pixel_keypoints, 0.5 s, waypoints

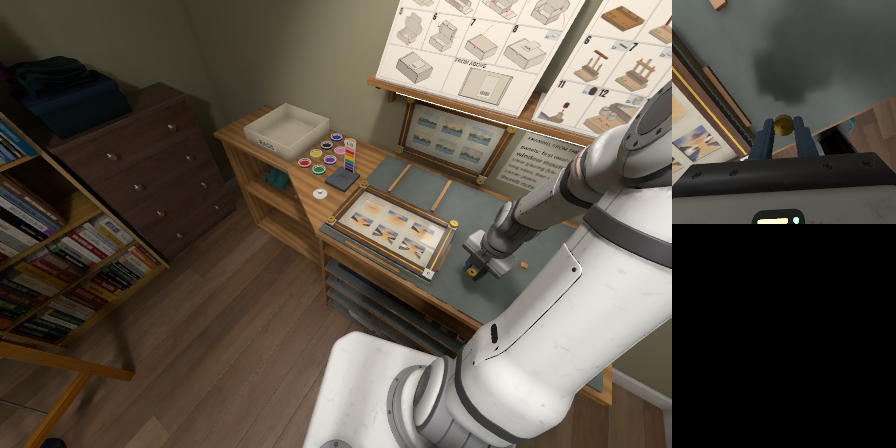R 378 132 680, 1 62 78, 50 67 -54, 24. Base. Camera 1526, 0 -62 -78

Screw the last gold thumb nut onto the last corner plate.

R610528520589560507601568527 B500500500
